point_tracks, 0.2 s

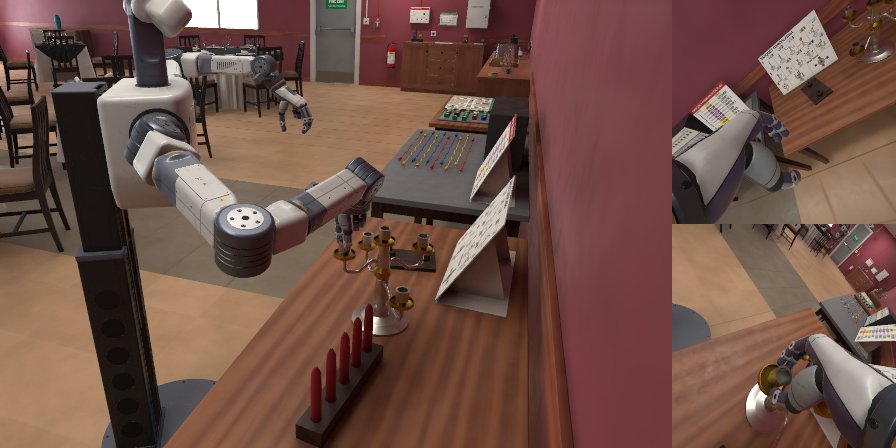R 22 45 1231, -1 92 40, -15 -40 91, 35, tips 15 22 124, 24 72 125, 6 72 125, -10 41 64, -22 40 58. L -140 -320 1714, -2 92 40, -97 -11 21, 55, tips 15 -12 125, 24 -82 125, 6 -82 126, -10 -40 66, -21 -39 59. Base. Camera 769, 2 -92 -40
0: (345.0, 194.9, 1.184)
1: (346.0, 246.8, 1.207)
2: (342.2, 237.0, 1.256)
3: (0.015, 0.022, 0.124)
4: (0.024, 0.072, 0.125)
5: (0.006, 0.072, 0.125)
6: (-0.010, 0.041, 0.064)
7: (-0.022, 0.040, 0.058)
10: (292.6, 91.0, 1.665)
11: (282.6, 126.7, 1.722)
12: (304.0, 128.3, 1.706)
13: (0.015, -0.012, 0.125)
14: (0.024, -0.082, 0.125)
15: (0.006, -0.082, 0.126)
16: (-0.010, -0.040, 0.066)
17: (-0.021, -0.039, 0.059)
base: (0.000, 0.000, 0.000)

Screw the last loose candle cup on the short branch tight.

0: (345.1, 194.7, 1.185)
1: (351.0, 245.7, 1.212)
2: (337.7, 237.5, 1.253)
6: (-0.010, 0.041, 0.066)
7: (-0.021, 0.040, 0.058)
10: (292.6, 91.0, 1.666)
11: (282.5, 126.8, 1.722)
12: (304.0, 128.3, 1.706)
17: (-0.022, -0.039, 0.059)
